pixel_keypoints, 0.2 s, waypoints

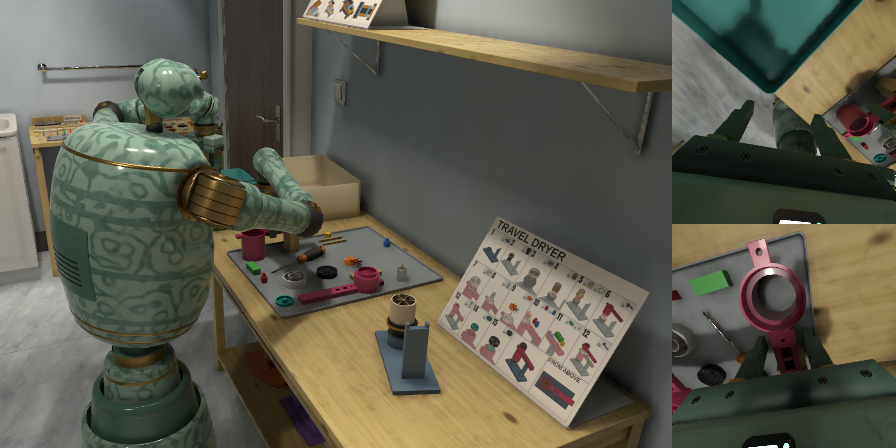R -200 19 1823, -3 92 38, -48 -35 81, 48. L -402 -162 1907, -3 93 38, 84 23 -49, 80. Base. Camera 792, 3 -93 -38

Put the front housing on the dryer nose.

R432452500435511506430504494 L369365500383426500359417500 B500500500
